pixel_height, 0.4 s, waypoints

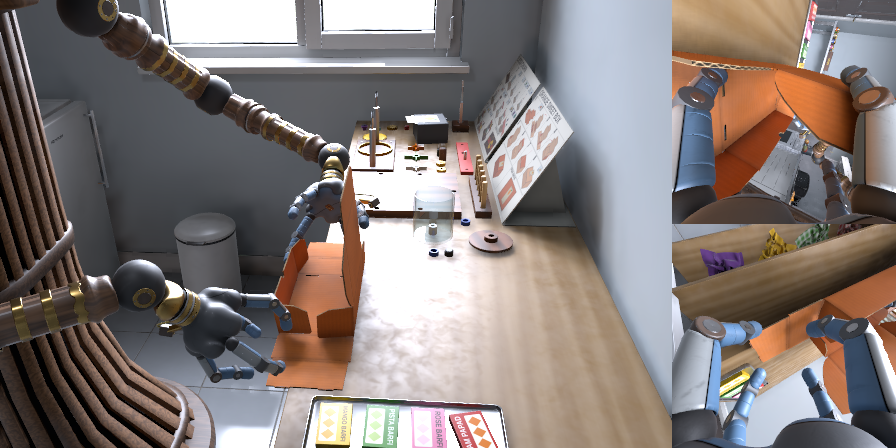R -153 737 950, 61 71 34, 63 -70 33, 91, tips 0 -55 179, 55 0 179, 0 55 179, -55 0 178. L -45 698 1284, -8 34 -94, 80 -55 -26, 195, tips 0 110 179, 109 0 179, -1 -110 179, -110 0 179. Base. Camera 799, -1 45 89, 100 3 0

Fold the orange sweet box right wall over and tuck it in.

R262361029504506487499t500500500i500500500m501500500r500500500 L325243094500500503500t500500499i530492483m501501501r501500500 B500500500
